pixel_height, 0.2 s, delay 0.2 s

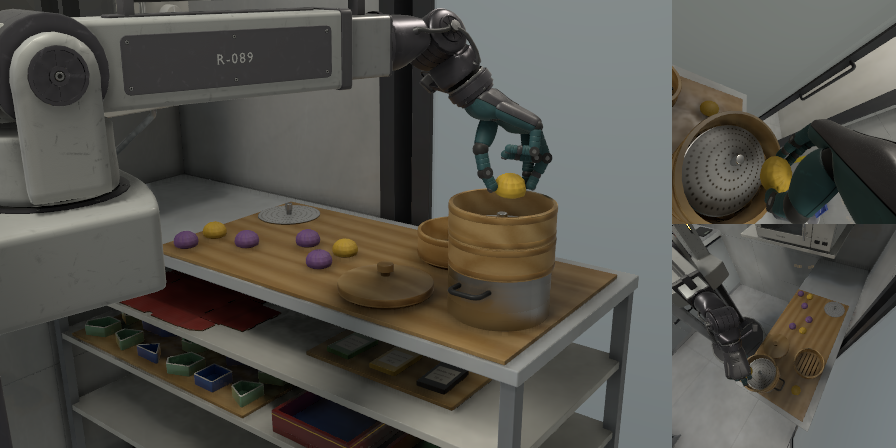R 245 295 1090, 3 98 -21, 99 1 17, 39, tips 15 18 122, 24 72 123, 6 73 123, -9 31 77, -18 32 69. Base. Camera 523, -1 31 95, 100 2 0

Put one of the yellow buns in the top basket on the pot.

R511187219500500499497t500502500i500499500m500499500r500500499l501500501 B500500500
